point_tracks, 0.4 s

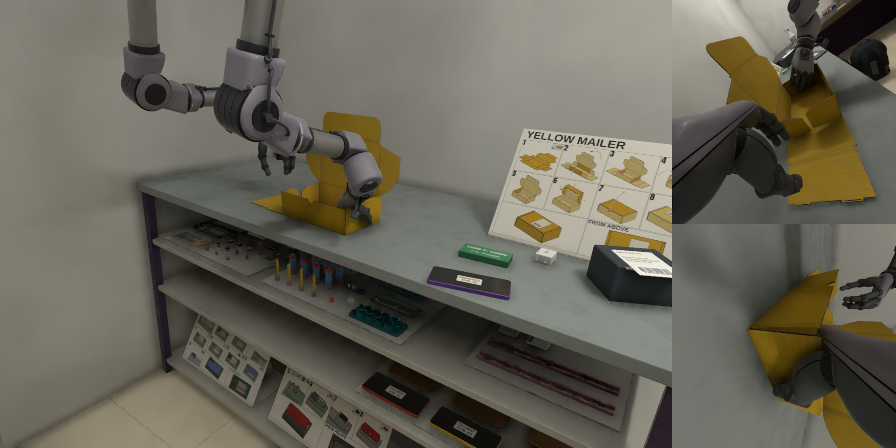R 76 -10 1165, 51 52 68, -74 -13 66, 6, tips 14 35 124, 21 56 124, 5 56 124, -12 56 121, -31 61 109. L -180 -164 1345, 15 95 26, -91 3 42, 52, tips 15 -13 124, 24 -80 126, 5 -80 125, -11 -40 66, -27 -37 59. Base. Camera 406, 3 -94 -34
0: (340.9, 193.8, 1.083)
1: (367.6, 219.8, 1.157)
2: (359.8, 218.5, 1.174)
3: (0.014, 0.035, 0.124)
4: (0.021, 0.056, 0.124)
5: (0.005, 0.056, 0.124)
6: (-0.012, 0.056, 0.121)
7: (-0.031, 0.061, 0.109)
10: (269.0, 130.4, 1.314)
11: (266.6, 170.7, 1.360)
12: (286.6, 168.7, 1.330)
13: (0.015, -0.013, 0.124)
14: (0.024, -0.080, 0.126)
15: (0.005, -0.080, 0.125)
16: (-0.011, -0.040, 0.066)
17: (-0.027, -0.037, 0.059)
base: (0.000, 0.000, 0.000)

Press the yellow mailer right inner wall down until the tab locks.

0: (340.5, 192.9, 1.080)
1: (367.9, 218.4, 1.153)
2: (358.8, 216.9, 1.174)
3: (0.014, 0.032, 0.124)
4: (0.021, 0.061, 0.124)
5: (0.005, 0.060, 0.124)
6: (-0.012, 0.061, 0.121)
7: (-0.032, 0.065, 0.109)
10: (268.6, 130.5, 1.313)
11: (266.2, 170.8, 1.360)
12: (286.1, 168.9, 1.330)
15: (0.005, -0.081, 0.125)
16: (-0.012, -0.040, 0.066)
17: (-0.027, -0.038, 0.059)
